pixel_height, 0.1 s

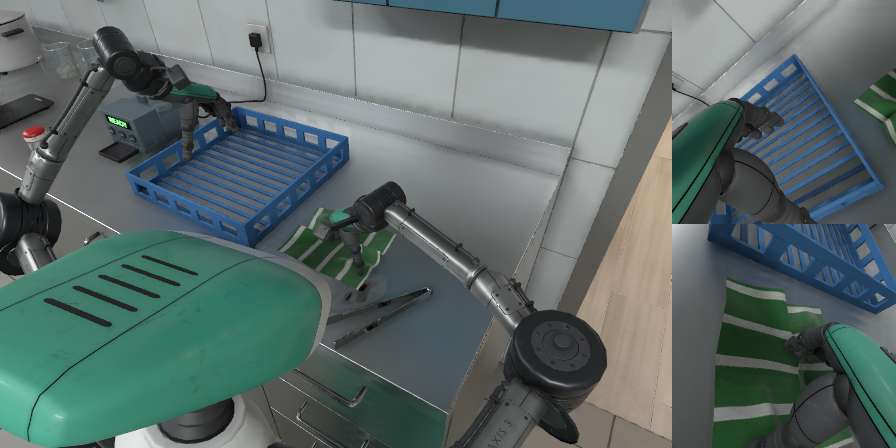R -23 639 641, -1 100 1, -48 -2 87, 96, tips 17 -9 123, 21 106 124, 5 106 125, -13 107 122, -28 104 102. L -264 407 725, 0 100 0, -55 0 -83, 96, tips 15 12 123, 21 -106 124, 4 -106 125, -13 -107 122, -28 -104 102. Camera 652, -4 66 75, 100 7 0

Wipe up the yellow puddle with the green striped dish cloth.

R359243010500500500500t498501500i500500500m498500500r500500500 L210139245
